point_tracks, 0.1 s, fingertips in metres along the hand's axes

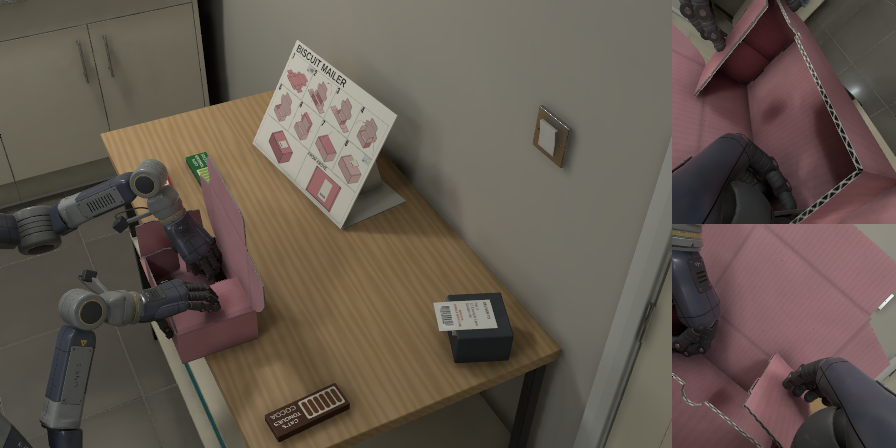R -287 179 1617, 37 54 76, 76 -64 9, 90, tips 15 -6 125, 21 100 125, 4 99 125, -13 100 121, -28 98 105. L -307 101 1814, 9 58 81, -63 -59 49, 13, tips 14 -27 126, 20 -39 112, 4 -70 123, -12 -73 122, -28 -74 109. Base. Camera 2092, 0 -76 -65
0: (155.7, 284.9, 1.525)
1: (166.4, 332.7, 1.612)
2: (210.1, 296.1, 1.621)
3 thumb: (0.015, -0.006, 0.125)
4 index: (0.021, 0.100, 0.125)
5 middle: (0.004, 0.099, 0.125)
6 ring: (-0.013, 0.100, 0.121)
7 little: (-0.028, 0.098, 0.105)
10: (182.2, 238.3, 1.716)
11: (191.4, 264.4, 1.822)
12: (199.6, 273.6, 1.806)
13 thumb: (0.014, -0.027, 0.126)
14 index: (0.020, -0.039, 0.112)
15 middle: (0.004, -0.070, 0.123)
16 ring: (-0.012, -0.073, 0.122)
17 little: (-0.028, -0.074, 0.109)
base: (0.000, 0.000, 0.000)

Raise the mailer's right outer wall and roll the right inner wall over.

0: (158.8, 281.8, 1.538)
1: (169.7, 327.9, 1.624)
2: (208.3, 297.6, 1.634)
3 thumb: (0.016, -0.002, 0.126)
4 index: (0.022, 0.098, 0.126)
6 ring: (-0.012, 0.100, 0.121)
7 little: (-0.028, 0.100, 0.105)
10: (183.5, 243.3, 1.729)
11: (193.1, 270.9, 1.831)
12: (198.0, 276.6, 1.821)
13 thumb: (0.018, -0.036, 0.124)
14 index: (0.020, -0.036, 0.110)
15 middle: (0.004, -0.073, 0.125)
